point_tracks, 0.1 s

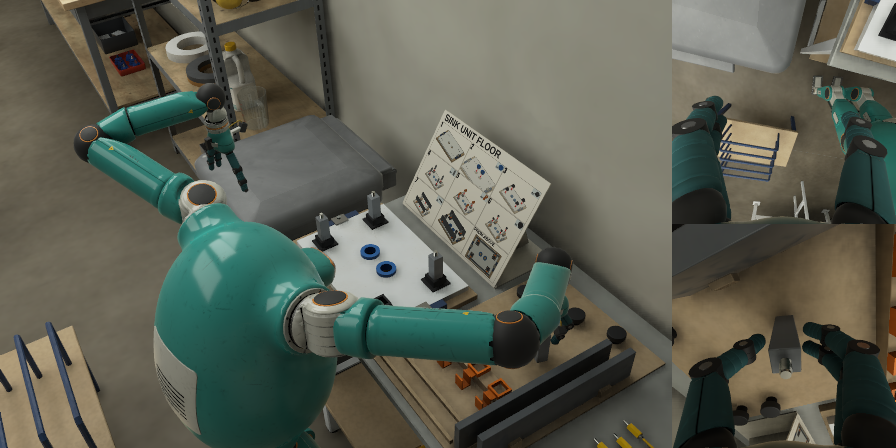R 455 260 1563, 9 76 64, -98 19 -8, 41, tips 0 -29 145, 12 29 146, -12 28 146. L -286 -132 1896, 9 77 64, 63 45 -63, 126, tips 0 75 145, 12 -74 147, -12 -74 147. Base. Camera 2158, -9 -76 -64
0: (546.8, 303.3, 1.486)
1: (554.7, 337.9, 1.565)
2: (528.3, 343.6, 1.560)
3: (0.000, -0.029, 0.145)
4: (0.012, 0.029, 0.146)
5: (-0.012, 0.028, 0.146)
10: (219.1, 136.0, 1.819)
11: (242.8, 185.3, 1.849)
12: (213.9, 162.9, 1.942)
13: (0.000, 0.075, 0.145)
14: (0.012, -0.074, 0.147)
15: (-0.012, -0.074, 0.147)
base: (0.000, 0.000, 0.000)

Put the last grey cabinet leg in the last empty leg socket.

0: (546.7, 304.0, 1.487)
1: (554.6, 338.5, 1.567)
2: (528.2, 344.2, 1.562)
3: (0.000, -0.030, 0.145)
4: (0.012, 0.028, 0.146)
10: (219.1, 136.0, 1.819)
11: (242.8, 185.3, 1.849)
12: (213.8, 162.9, 1.942)
